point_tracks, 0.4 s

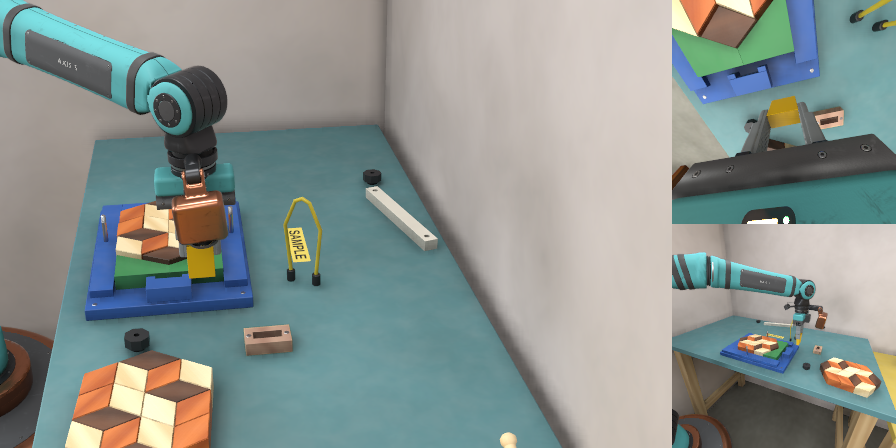R -201 33 1374, 1 90 44, 99 -7 13, 38. Base. Camera 757, 0 -90 -44
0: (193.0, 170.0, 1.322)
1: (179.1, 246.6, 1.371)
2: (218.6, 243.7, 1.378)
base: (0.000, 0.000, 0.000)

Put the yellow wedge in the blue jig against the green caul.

0: (157.7, 160.0, 1.365)
1: (148.8, 234.1, 1.415)
2: (180.1, 232.0, 1.421)
base: (0.000, 0.000, -0.001)
